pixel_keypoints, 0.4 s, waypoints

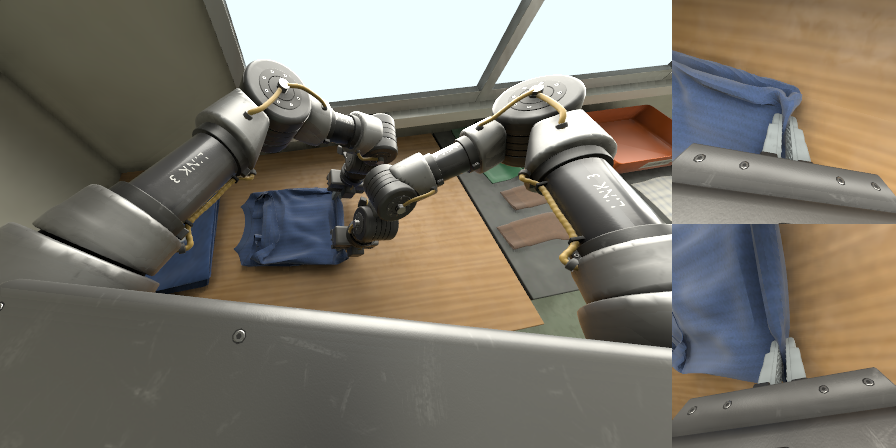R 16 66 647, -31 32 90, 95 3 31, 8. L 3 -92 738, -31 32 90, 95 3 32, 8. Base. Head 6 60. Camera 618, 0 -50 -87

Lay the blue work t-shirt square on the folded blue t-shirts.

R517508451499526465506526460 L508419460500450466495449471 B500500500
